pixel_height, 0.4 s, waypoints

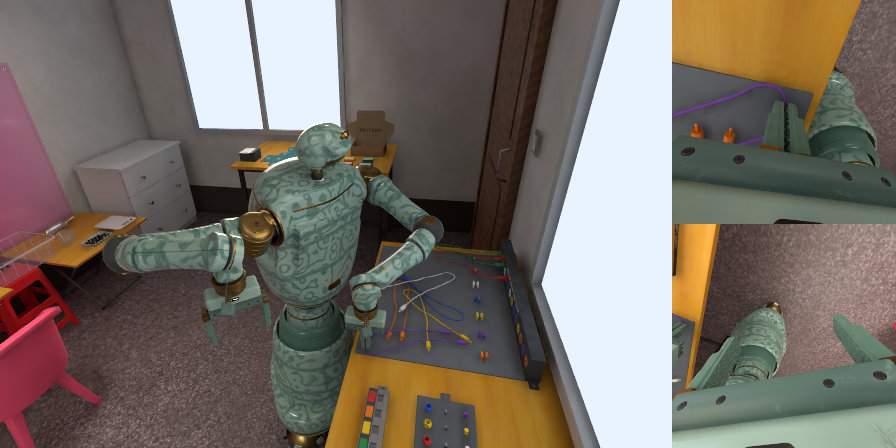R -244 601 615, 0 100 1, -91 1 -41, 110. L 47 842 785, 0 100 1, -97 0 25, 3. Base. Camera 860, -2 48 88, 100 5 0

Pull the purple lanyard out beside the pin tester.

R240328259 L364343016500500500497 B500500500
